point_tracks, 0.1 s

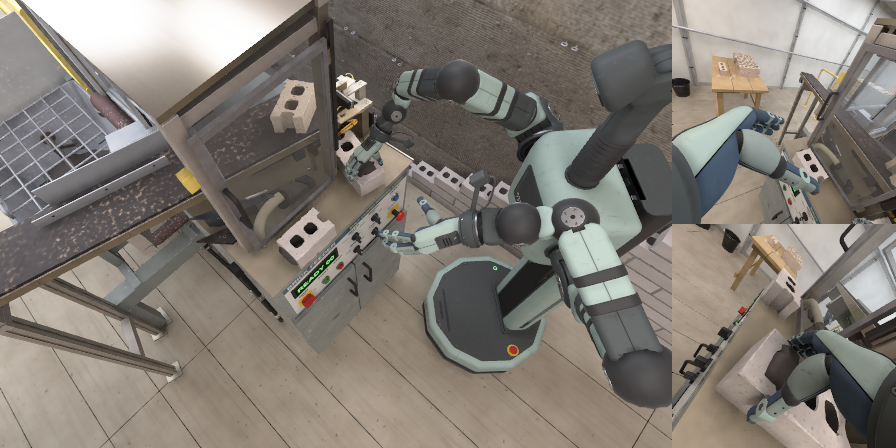R 92 -163 1206, 4 55 83, -86 45 -26, 81, tips 13 -15 101, 18 94 102, 4 90 105, -11 92 101. L 125 -10 736, -50 -39 77, 73 -67 14, 81, tips 13 10 103, 18 -89 104, 3 -89 105, -11 -90 102. Camera 2043, -9 -46 -88
0: (366.2, 141.7, 1.106)
1: (378.6, 163.3, 1.219)
2: (351.2, 176.9, 1.193)
3: (0.013, -0.015, 0.101)
4: (0.018, 0.094, 0.102)
5: (0.004, 0.090, 0.105)
6: (-0.011, 0.092, 0.101)
10: (448.1, 245.2, 0.643)
11: (420.6, 199.7, 0.743)
12: (382.5, 235.4, 0.729)
13: (0.013, 0.010, 0.103)
14: (0.018, -0.089, 0.104)
15: (0.003, -0.089, 0.105)
16: (-0.011, -0.090, 0.102)

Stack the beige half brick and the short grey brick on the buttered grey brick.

0: (366.6, 141.5, 1.107)
1: (379.0, 163.1, 1.220)
2: (351.6, 176.6, 1.194)
3: (0.013, -0.009, 0.103)
5: (0.004, 0.092, 0.105)
6: (-0.010, 0.092, 0.101)
10: (448.7, 244.6, 0.643)
11: (421.0, 199.2, 0.743)
12: (383.0, 234.9, 0.729)
